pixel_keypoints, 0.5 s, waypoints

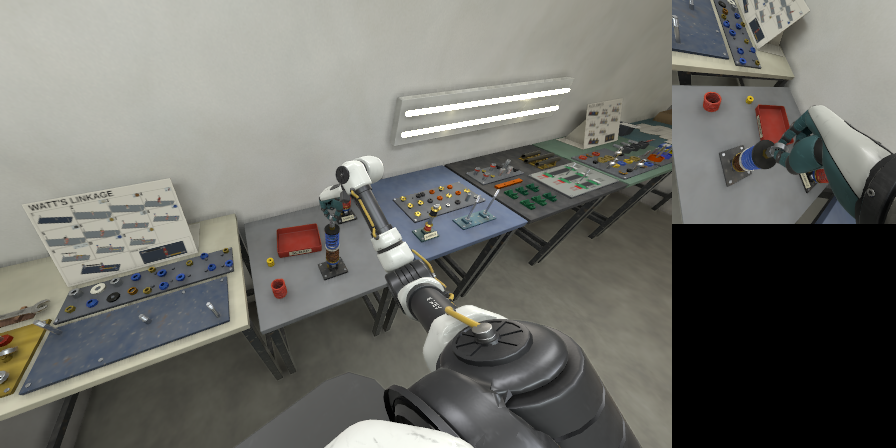R -15 -25 765, 1 72 69, -90 -29 32, 0, tips 15 36 124, 16 55 125, 6 44 67, -9 40 59, -21 39 54. Base. Head -32 43. Camera 807, 0 -73 -68

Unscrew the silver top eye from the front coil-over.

R494443502497486508492489493t501510497i501490496m500501496r499501497l500502498 B500500500 E501500
